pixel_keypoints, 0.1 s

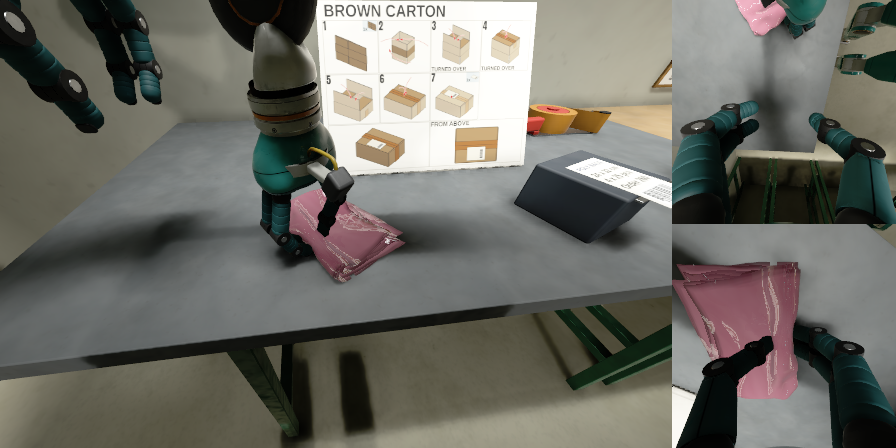R -33 14 318, 6 72 69, -77 47 -43, 19, tips 0 -18 146, 12 17 147, -12 18 147. L -182 -105 192, 0 76 65, 13 65 -75, 56, tips 0 37 146, 12 -36 146, -12 -36 147. Base. Head -7 40. Camera 235, 0 -76 -65

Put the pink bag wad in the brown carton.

R461393515483510498471521524t500506499i500494499m500494499 L133063505243327493302291510t500500500i500500500m500500500 B500500500 E501500
